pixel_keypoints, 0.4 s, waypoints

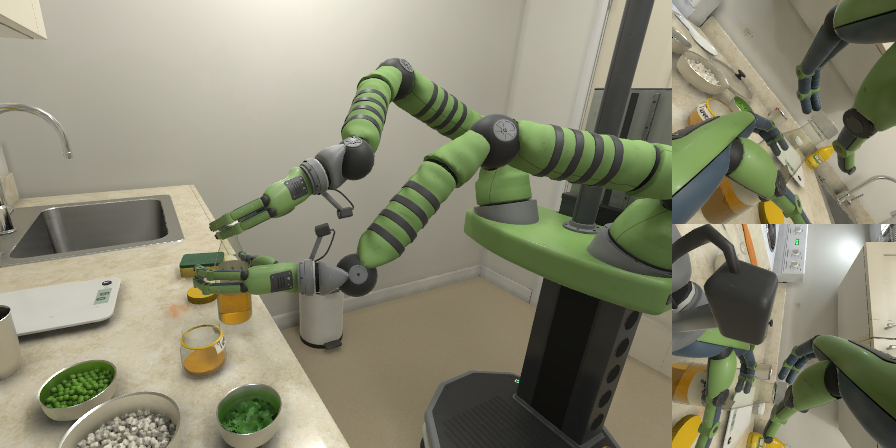R -182 2 650, -87 39 29, -23 20 -95, 63, tips 15 2 145, 23 80 143, 6 80 144. L -212 75 696, -84 -12 53, 54 -24 81, 87, tips 15 13 144, 23 -90 144, 6 -89 144. Camera 408, 2 -94 -34

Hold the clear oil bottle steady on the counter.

R453459500t500500499i500500500m500500500 L434577500406546495365572505t500499499i500508500m501508500
